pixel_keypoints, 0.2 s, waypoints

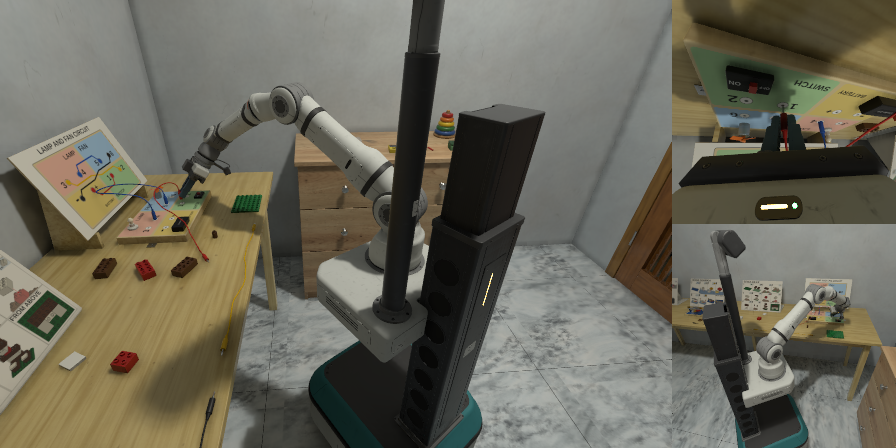R -531 -107 1174, -57 82 12, 48 44 -76, 10. Base. Camera 567, 0 -86 -51

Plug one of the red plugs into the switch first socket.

R365412502347453499348456506 B500500500
